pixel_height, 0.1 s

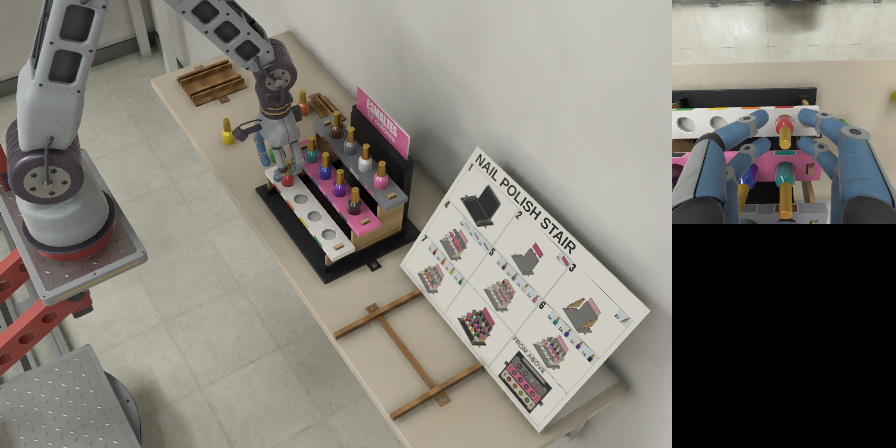R -110 1094 1079, 0 100 0, -53 0 85, 32, tips 18 -24 146, 18 24 146, -18 24 146, -18 -24 146. Base. Camera 1215, 0 77 64, 100 -1 0

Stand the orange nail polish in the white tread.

R279148154500500500501t500500500i500500500m500500500r500500500
